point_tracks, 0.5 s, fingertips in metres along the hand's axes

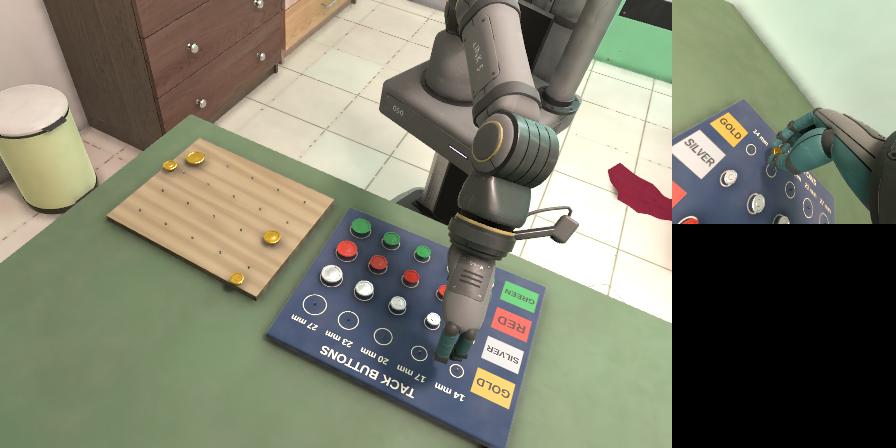R 124 130 553, -9 67 73, -39 65 -65, 8, tips 12 28 105, 20 48 105, 5 50 105. Base. Camera 553, 7 -65 -75
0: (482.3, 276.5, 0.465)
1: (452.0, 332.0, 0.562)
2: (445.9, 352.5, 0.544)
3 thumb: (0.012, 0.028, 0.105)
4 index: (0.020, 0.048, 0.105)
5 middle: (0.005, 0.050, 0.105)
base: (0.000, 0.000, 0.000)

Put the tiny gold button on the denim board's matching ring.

0: (497.4, 298.6, 0.472)
1: (464.4, 352.5, 0.567)
2: (461.8, 368.1, 0.554)
3 thumb: (0.013, 0.033, 0.104)
4 index: (0.020, 0.044, 0.104)
5 middle: (0.005, 0.047, 0.104)
